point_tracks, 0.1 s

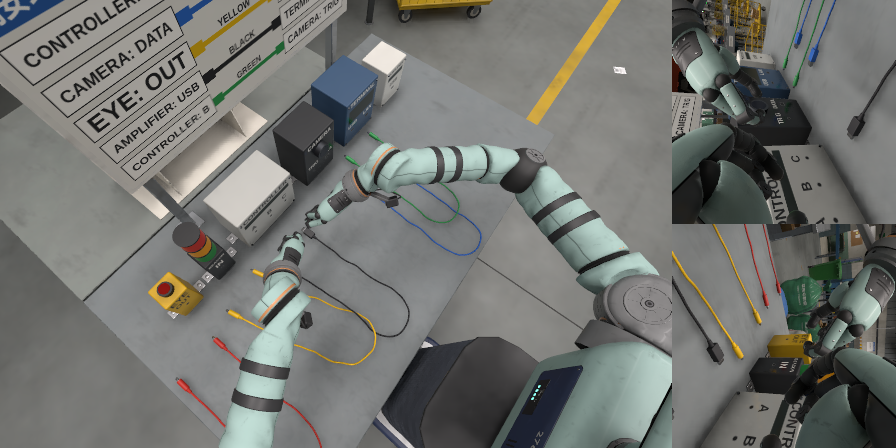R -44 -29 731, -48 0 88, -66 66 -36, 18, tips 13 18 91, 14 61 91, 5 37 63. L -117 60 692, -50 4 86, -46 83 -31, 18, tips 14 -18 90, 14 -60 91, 5 -36 63. Base. Camera 821, 2 -38 -92
0: (342.1, 207.7, 0.625)
1: (321.0, 204.2, 0.737)
2: (309.2, 215.4, 0.724)
3: (0.013, 0.018, 0.091)
4: (0.014, 0.061, 0.091)
5: (0.005, 0.037, 0.063)
10: (302.8, 253.9, 0.588)
11: (274.3, 259.5, 0.686)
12: (283.6, 243.8, 0.697)
13: (0.014, -0.018, 0.090)
14: (0.014, -0.060, 0.091)
15: (0.005, -0.036, 0.063)
base: (0.000, 0.000, 0.000)

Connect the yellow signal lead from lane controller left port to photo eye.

0: (335.7, 209.7, 0.627)
1: (315.2, 205.0, 0.738)
2: (304.1, 217.2, 0.726)
3: (0.014, 0.018, 0.091)
4: (0.014, 0.060, 0.091)
5: (0.005, 0.037, 0.062)
10: (300.5, 251.7, 0.594)
11: (271.7, 257.1, 0.691)
12: (281.9, 242.1, 0.703)
13: (0.014, -0.017, 0.090)
14: (0.013, -0.061, 0.092)
